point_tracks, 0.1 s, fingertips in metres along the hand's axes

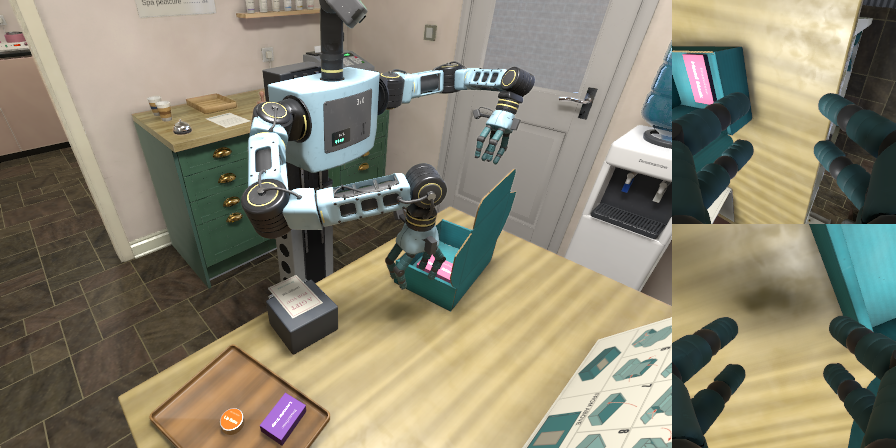R 171 111 823, 1 83 55, 92 -23 33, 58, tips 19 -37 131, 19 37 131, -19 37 131, -19 -36 131. L 454 -202 1111, -29 93 25, 63 -1 77, 43, tips 18 30 131, 19 -30 131, -19 -30 130, -19 30 131. Base. Camera 663, -1 -83 -55
0: (418.1, 228.3, 0.757)
1: (397.0, 277.7, 0.810)
2: (426.8, 268.0, 0.836)
3 thumb: (0.019, -0.037, 0.131)
4 index: (0.019, 0.037, 0.131)
5 middle: (-0.019, 0.037, 0.131)
6 ring: (-0.019, -0.036, 0.131)
10: (502.3, 116.0, 1.082)
11: (489.6, 157.2, 1.136)
12: (482.9, 154.3, 1.087)
13 thumb: (0.018, 0.030, 0.131)
14 index: (0.019, -0.030, 0.131)
15 middle: (-0.019, -0.030, 0.130)
16 ring: (-0.019, 0.030, 0.131)
base: (0.000, 0.000, 0.000)

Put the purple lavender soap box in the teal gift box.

0: (394.3, 246.1, 0.709)
1: (371.1, 294.9, 0.769)
2: (408.1, 289.0, 0.782)
3 thumb: (0.019, -0.039, 0.131)
4 index: (0.019, 0.039, 0.131)
5 middle: (-0.019, 0.039, 0.131)
6 ring: (-0.019, -0.039, 0.131)
10: (502.4, 116.0, 1.081)
11: (489.6, 157.2, 1.135)
12: (483.0, 154.4, 1.087)
13 thumb: (0.018, 0.029, 0.130)
15 middle: (-0.019, -0.029, 0.131)
